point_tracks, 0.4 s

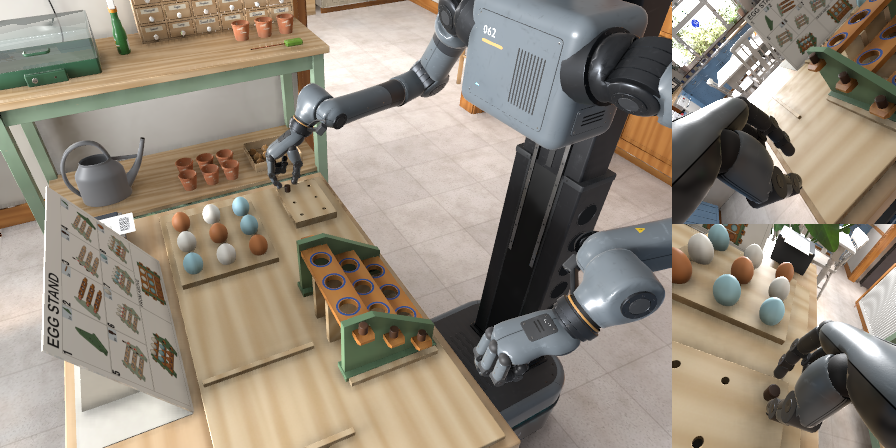R -132 -114 1327, 9 85 52, -98 18 -12, 12, tips 16 26 124, 25 66 124, 6 43 75, -13 40 67. L 245 222 759, -11 78 61, 98 0 18, 10, tips 17 -27 123, 25 -64 125, 6 -44 75, -13 -40 66. Base. Camera 812, -2 -77 -63
0: (278.1, 137.1, 1.265)
1: (291.0, 178.7, 1.329)
2: (279.0, 180.8, 1.325)
3: (0.016, 0.026, 0.124)
4: (0.025, 0.066, 0.124)
5: (0.006, 0.043, 0.075)
6: (-0.013, 0.040, 0.067)
10: (523.7, 317.0, 0.685)
11: (506.2, 369.8, 0.761)
12: (487.7, 370.8, 0.756)
13: (0.017, -0.027, 0.123)
14: (0.025, -0.064, 0.125)
15: (0.006, -0.044, 0.075)
16: (-0.013, -0.040, 0.066)
base: (0.000, 0.000, 0.000)

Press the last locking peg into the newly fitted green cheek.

0: (278.8, 140.8, 1.271)
1: (291.6, 182.1, 1.335)
2: (279.5, 184.1, 1.331)
3: (0.016, 0.026, 0.123)
4: (0.026, 0.066, 0.124)
10: (523.8, 316.8, 0.685)
11: (506.1, 369.6, 0.761)
12: (487.8, 370.7, 0.756)
13: (0.018, -0.027, 0.123)
14: (0.025, -0.065, 0.125)
16: (-0.013, -0.040, 0.067)
